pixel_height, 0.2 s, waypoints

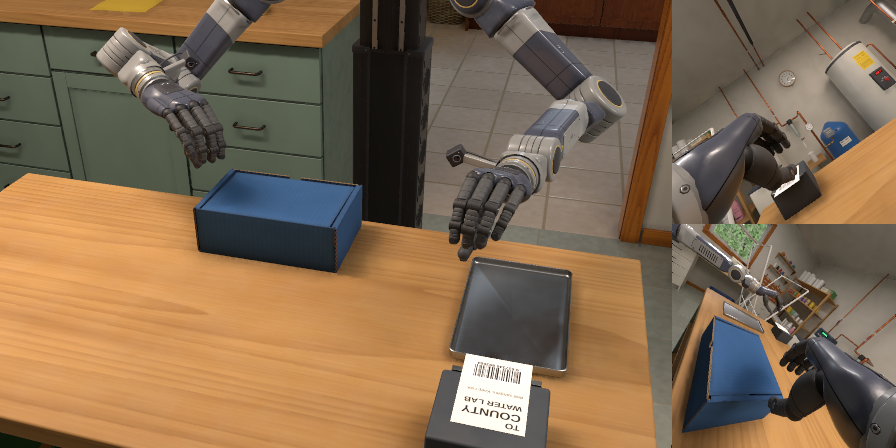R -212 503 1093, 32 87 -37, 61 -49 -62, 49, tips 15 15 124, 21 79 125, 4 79 125, -13 80 122, -28 82 109. L 155 489 797, -41 57 -72, 28 82 49, 26, tips 15 -26 124, 21 -67 125, 4 -67 125, -13 -67 122, -27 -70 109. Base. Camera 644, 0 50 87, 100 1 0

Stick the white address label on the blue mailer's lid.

R189156145497487501501t500500500i500500500m500499500r500501500l500500500 L482271144499499501500t500500500i500499500m500501500l500500500 B500500500
